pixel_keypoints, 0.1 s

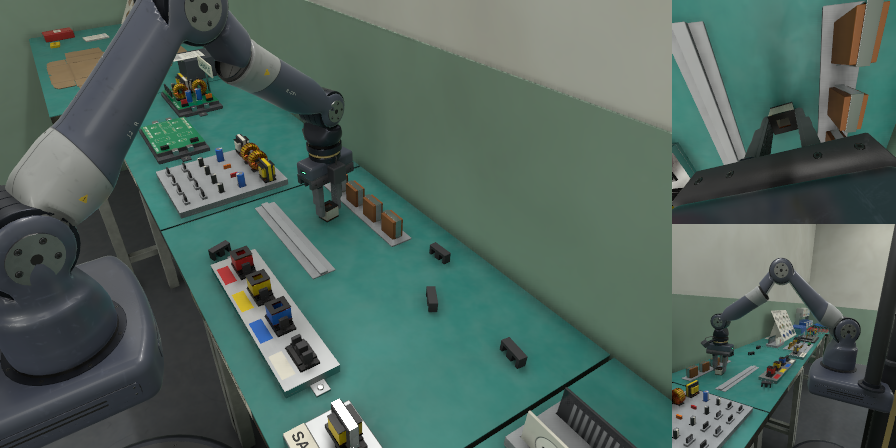R -16 -37 1077, 5 81 58, 75 -41 51, 33. Base. Camera 618, -5 -82 -58

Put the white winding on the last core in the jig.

R488394489488472498495466482 B500500500
